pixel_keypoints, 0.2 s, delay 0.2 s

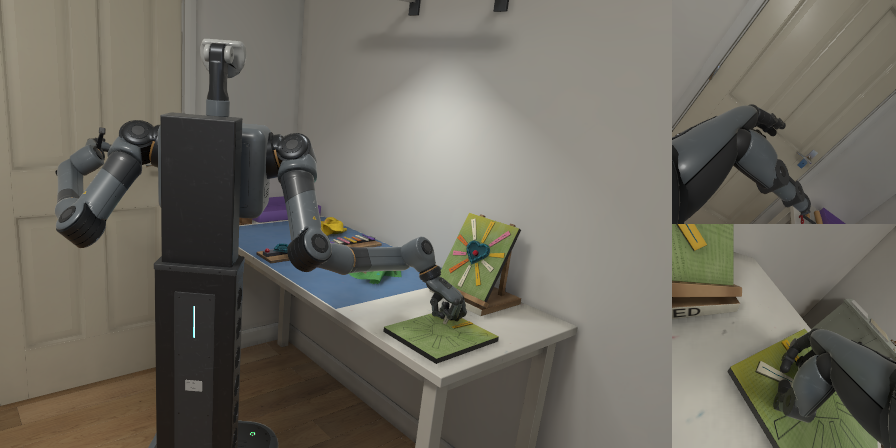R 322 281 1597, -7 96 27, 87 19 -45, 3, tips 17 32 106, 25 58 108, 6 45 64, -14 43 56. L -749 -257 1855, 41 -10 91, 88 28 -37, 96, tips 17 13 122, 29 -106 123, 6 -107 125, -18 -107 121. Camera 683, 8 -96 -27

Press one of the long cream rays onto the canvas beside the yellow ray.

R614587501603642502614646499t500495502i500508502m500499511r500498511 L249383500291391500266379500
